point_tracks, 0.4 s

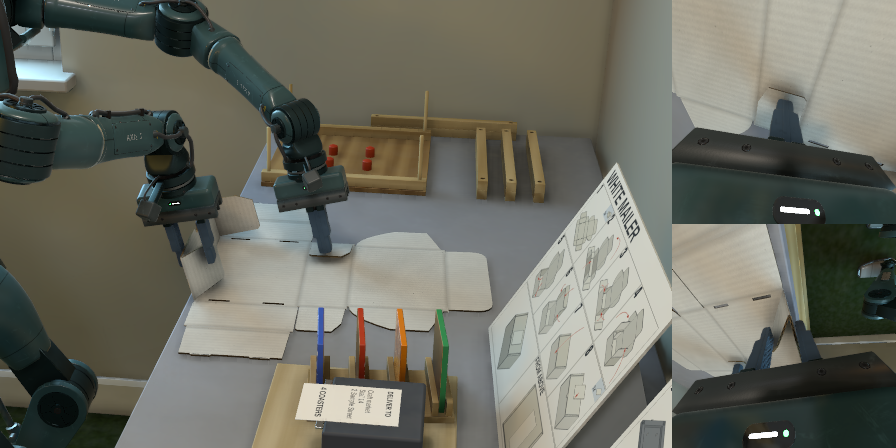R -208 47 1672, 19 84 51, -98 12 17, 32. L -18 33 1810, 21 93 31, -97 17 16, 0. Base. Camera 1575, 2 -92 -40
0: (174.4, 185.8, 1.610)
1: (212.3, 252.4, 1.668)
2: (178.8, 256.4, 1.676)
10: (307.3, 173.7, 1.774)
11: (317.7, 244.6, 1.812)
12: (329.8, 242.5, 1.809)
base: (0.000, 0.000, 0.000)

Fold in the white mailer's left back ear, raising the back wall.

0: (196.3, 155.1, 1.591)
1: (241.8, 224.6, 1.651)
2: (175.7, 226.7, 1.662)
10: (305.3, 177.4, 1.779)
11: (318.8, 247.8, 1.816)
12: (330.7, 245.2, 1.813)
